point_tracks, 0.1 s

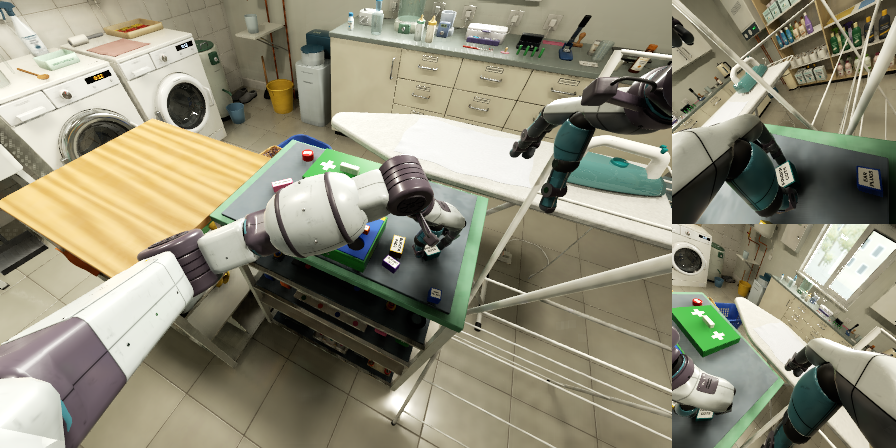R 348 -89 465, 0 64 77, 14 -76 64, 119, tips 21 -14 152, 30 130 154, 6 130 155. L 234 58 652, -1 65 76, -93 28 -25, 24, tips 22 -27 153, 22 -89 155, 9 -55 93. Camera 575, 0 -64 -77
0: (582.3, 104.8, 0.373)
1: (548.2, 200.1, 0.421)
2: (521.3, 149.1, 0.509)
3: (0.021, -0.014, 0.152)
4: (0.030, 0.130, 0.154)
5: (0.006, 0.130, 0.155)
10: (446.0, 214.0, 0.561)
11: (422.4, 249.5, 0.647)
12: (437.5, 244.0, 0.658)
13: (0.022, -0.027, 0.153)
14: (0.022, -0.089, 0.155)
15: (0.009, -0.055, 0.093)

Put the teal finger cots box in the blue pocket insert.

0: (582.3, 104.9, 0.373)
1: (548.1, 200.1, 0.421)
2: (521.3, 149.2, 0.509)
10: (446.1, 214.1, 0.561)
11: (423.6, 249.2, 0.648)
12: (436.6, 244.4, 0.658)
13: (0.022, -0.031, 0.153)
14: (0.023, -0.084, 0.155)
